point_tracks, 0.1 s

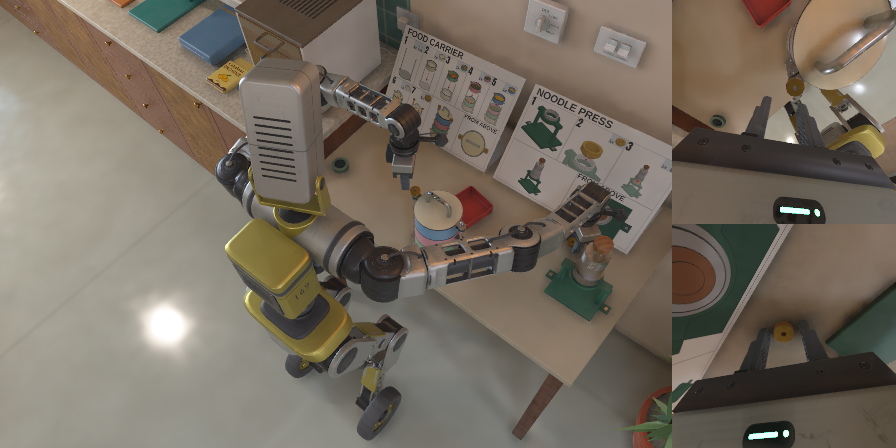R 643 47 1453, 14 53 83, 12 83 -55, 42. L 179 -115 1354, 14 54 83, -20 84 -51, 36. Base. Camera 1341, -14 -54 -83
0: (583.1, 216.3, 1.353)
1: (567.8, 230.9, 1.470)
2: (576.2, 250.2, 1.436)
10: (404.0, 146.5, 1.254)
11: (404.3, 186.5, 1.340)
12: (407.1, 169.0, 1.368)
base: (0.000, 0.000, 0.000)

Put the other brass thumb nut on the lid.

0: (582.9, 216.2, 1.353)
1: (570.0, 236.0, 1.461)
2: (573.8, 244.6, 1.446)
10: (384.5, 135.3, 1.278)
11: (386.8, 175.3, 1.363)
12: (387.9, 158.3, 1.392)
